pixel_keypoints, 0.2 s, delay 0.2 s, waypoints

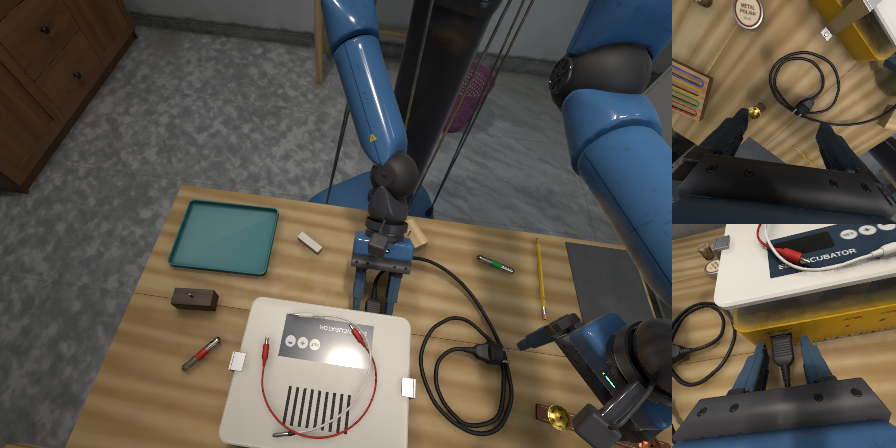R 63 140 583, -13 97 22, -99 -14 3, 44. L 279 196 424, -5 52 85, -42 -79 45, 94. Base. Camera 628, 4 -49 -87

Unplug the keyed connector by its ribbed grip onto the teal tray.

R547521500542621502530619499 L798710500 B500500500
